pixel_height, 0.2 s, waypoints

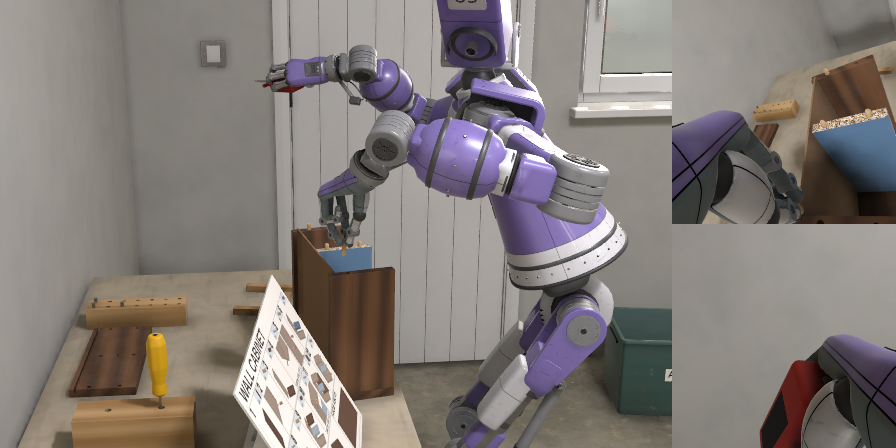R -134 339 2259, -56 34 75, -83 -16 -54, 33, tips -4 21 121, 21 65 124, 3 74 126, -16 67 122. L 13 484 1494, -3 100 2, 72 4 -70, 0, tips 15 -39 124, 24 -50 126, 6 -53 125, -10 -41 61. Base. Camera 791, 0 29 96, 100 1 0

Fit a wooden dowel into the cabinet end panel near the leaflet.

R282085453500500500485t515548480i499475489m501482494r502495499 L348247290500501499500t500496499i499502500m500502499r500500500
